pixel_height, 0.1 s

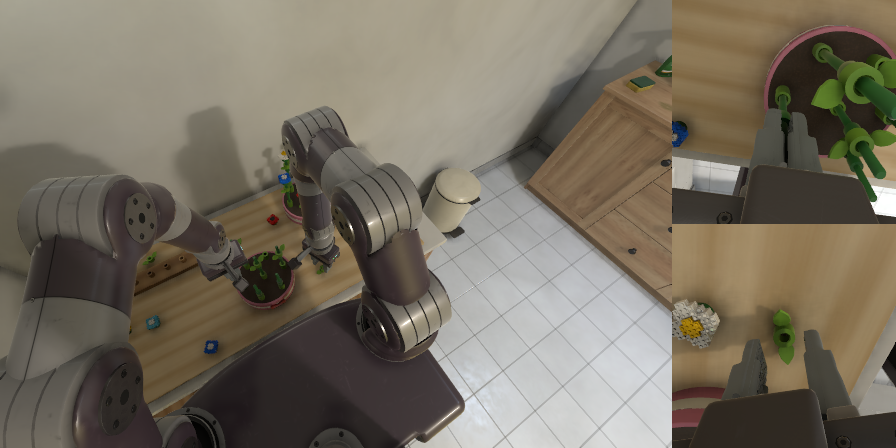R -41 828 370, 0 100 0, 81 0 -59, 32. L -263 726 297, -5 100 8, 86 0 52, 7. Base. Camera 882, 0 85 52, 100 0 0

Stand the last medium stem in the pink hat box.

R321263053 L233272155500500500515 B500500500
